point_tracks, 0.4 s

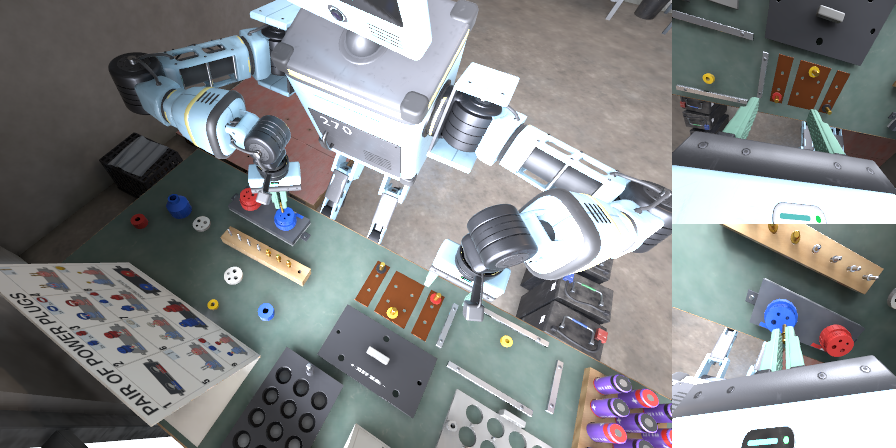R -138 -53 794, -3 53 85, -99 8 -8, 6. L 218 127 614, -4 52 85, -86 -45 24, 68. Base. Camera 754, 3 -53 -85
0: (273.1, 169.5, 0.692)
1: (285.0, 201.4, 0.795)
2: (274.4, 202.2, 0.793)
10: (473.3, 263.1, 0.511)
11: (426.7, 277.8, 0.624)
12: (469.8, 300.6, 0.603)
base: (0.000, 0.000, 0.000)

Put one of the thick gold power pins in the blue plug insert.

0: (273.7, 172.3, 0.700)
1: (284.2, 203.7, 0.803)
2: (276.1, 204.3, 0.801)
10: (473.3, 263.1, 0.511)
11: (426.7, 277.8, 0.624)
12: (469.8, 300.5, 0.603)
